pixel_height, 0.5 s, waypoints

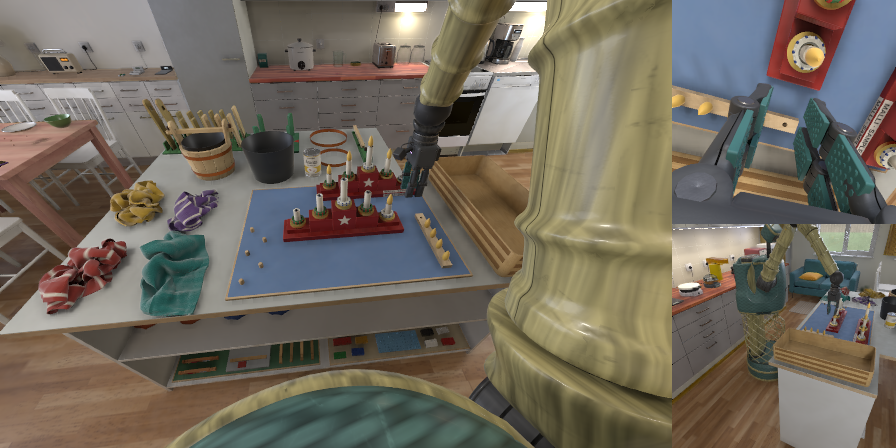R 231 418 611, 0 100 1, -10 -1 99, 32. Base. Head -20 43. Camera 593, 0 68 73, 100 0 0

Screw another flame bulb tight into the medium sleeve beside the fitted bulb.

R428197141500381500501 B500500500
